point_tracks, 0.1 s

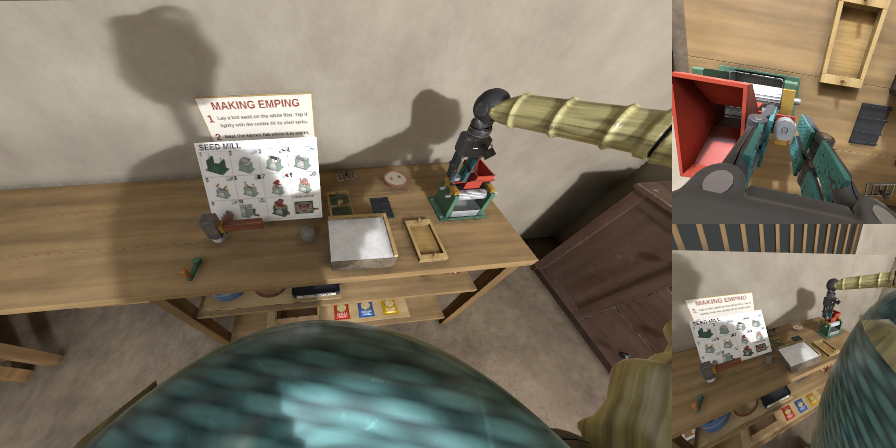R 433 -178 798, 1 65 76, -100 -3 3, 30. Camera 675, 0 -64 -77
0: (472.0, 142.0, 0.707)
1: (463.7, 173.3, 0.797)
2: (449.4, 173.0, 0.799)

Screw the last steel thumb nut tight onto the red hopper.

0: (471.9, 141.8, 0.706)
1: (459.4, 173.0, 0.797)
2: (453.6, 172.9, 0.798)
